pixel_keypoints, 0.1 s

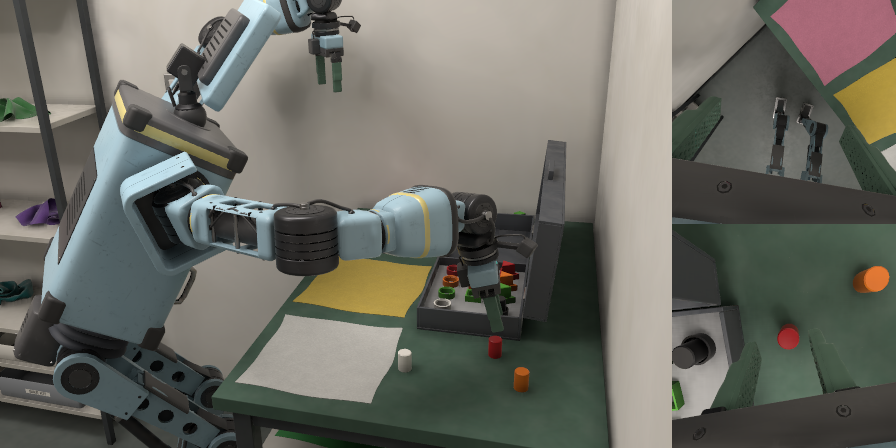R 290 168 1249, 30 90 32, -18 39 -90, 45. L -17 -358 1757, 5 92 38, 34 34 -88, 110. Base. Camera 718, -5 -93 -37

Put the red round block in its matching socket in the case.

R643554502657628501658655502 L490217500501295500484283500 B500500500
